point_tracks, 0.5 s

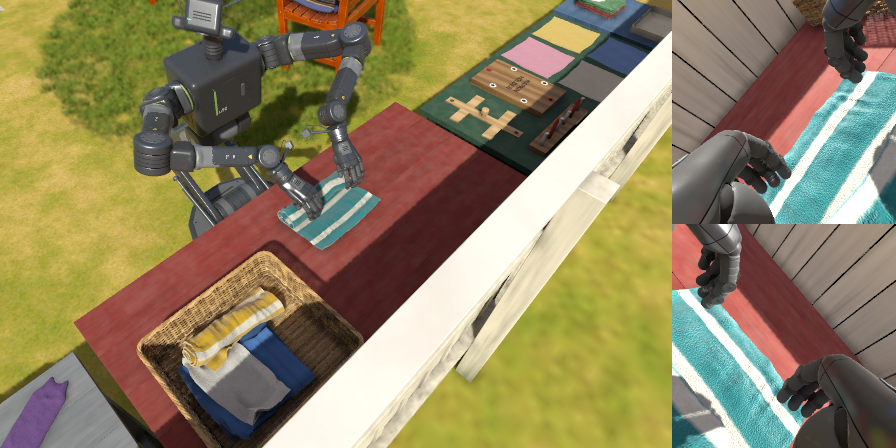R -90 -47 1420, 6 67 74, 91 26 -31, 48, tips 15 16 124, 21 78 126, 4 78 126, -12 78 122, -28 80 109. L 30 -148 1501, 6 67 74, -44 -65 62, 47, tips 15 -16 124, 21 -78 125, 4 -78 125, -12 -78 122, -28 -80 109. Base. Camera 1951, 2 -61 -79
0: (302.2, 180.0, 1.331)
1: (297.1, 205.4, 1.430)
2: (316.1, 210.8, 1.409)
3: (0.015, 0.016, 0.124)
4: (0.021, 0.078, 0.126)
5: (0.004, 0.078, 0.126)
6: (-0.012, 0.078, 0.122)
7: (-0.028, 0.080, 0.109)
10: (342.2, 150.8, 1.412)
11: (339.5, 173.2, 1.521)
12: (348.4, 184.9, 1.480)
13: (0.015, -0.016, 0.124)
14: (0.021, -0.078, 0.125)
15: (0.004, -0.078, 0.125)
16: (-0.012, -0.078, 0.122)
17: (-0.028, -0.080, 0.109)
base: (0.000, 0.000, 0.000)

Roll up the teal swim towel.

0: (292.9, 171.4, 1.340)
1: (290.5, 198.9, 1.437)
2: (309.2, 203.1, 1.412)
4: (0.021, 0.079, 0.125)
5: (0.004, 0.078, 0.125)
10: (333.4, 142.7, 1.421)
11: (333.2, 167.1, 1.528)
12: (341.9, 177.6, 1.483)
14: (0.021, -0.078, 0.126)
17: (-0.027, -0.079, 0.109)
